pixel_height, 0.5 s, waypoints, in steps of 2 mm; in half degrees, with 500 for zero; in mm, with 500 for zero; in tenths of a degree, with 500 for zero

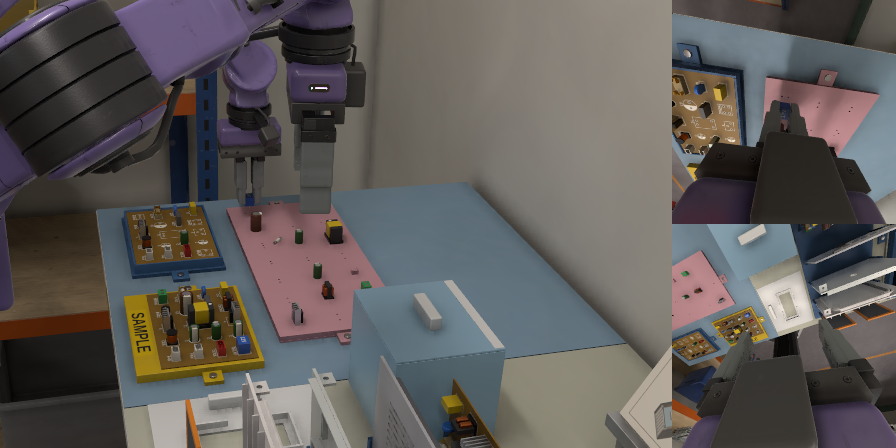R -8 369 861, 0 100 0, 9 0 -100, 94. L -113 636 1411, 0 100 0, 97 0 24, 14. Base. Camera 1484, 2 44 90, 100 -4 0

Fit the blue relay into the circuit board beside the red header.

R310177558 L238187438499591500495 B500500500
